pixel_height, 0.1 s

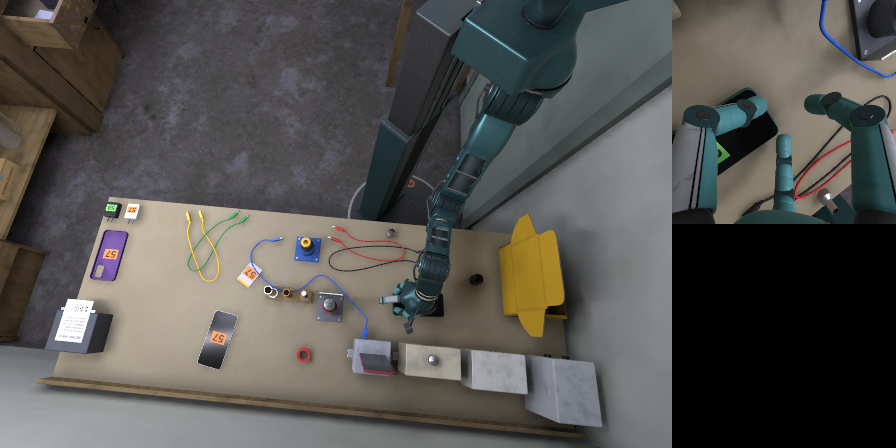R 186 1026 77, -42 91 -1, -48 -21 85, 45, tips 0 -28 152, 28 16 152, -28 16 152. Base. Camera 1072, 1 95 30, 100 -1 0

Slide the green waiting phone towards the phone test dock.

R405301049500502500486t500505500i492495500m506497500 B500500500
